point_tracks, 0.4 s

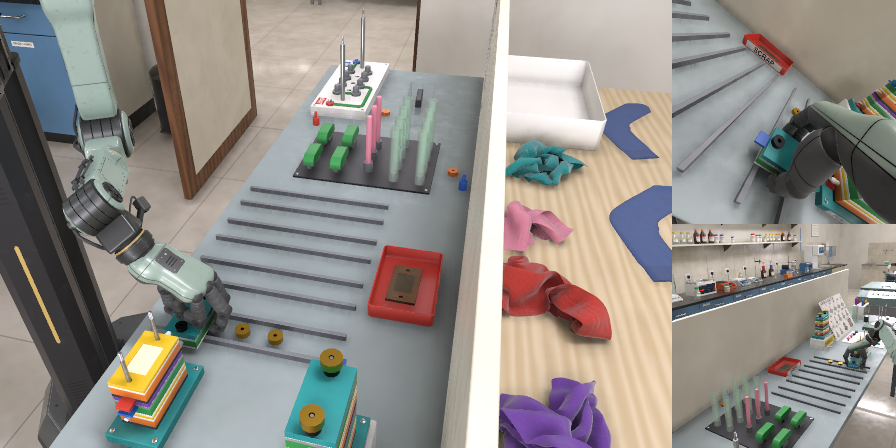R -245 165 979, 2 81 59, 97 13 -21, 53, tips 19 19 148, 31 91 150, 8 91 150, -13 49 79. Base. Camera 731, -1 -81 -59
0: (184.4, 264.3, 0.908)
1: (178.0, 312.7, 0.987)
2: (215.6, 319.5, 0.971)
3: (0.019, 0.019, 0.148)
4: (0.031, 0.091, 0.150)
5: (0.008, 0.091, 0.150)
6: (-0.013, 0.049, 0.079)
base: (0.000, 0.000, 0.000)

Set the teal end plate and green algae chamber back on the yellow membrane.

0: (183.9, 261.5, 0.907)
1: (181.7, 311.9, 0.982)
2: (210.5, 317.0, 0.970)
3: (0.021, 0.045, 0.144)
4: (0.030, 0.076, 0.148)
5: (0.008, 0.078, 0.146)
6: (-0.013, 0.049, 0.074)
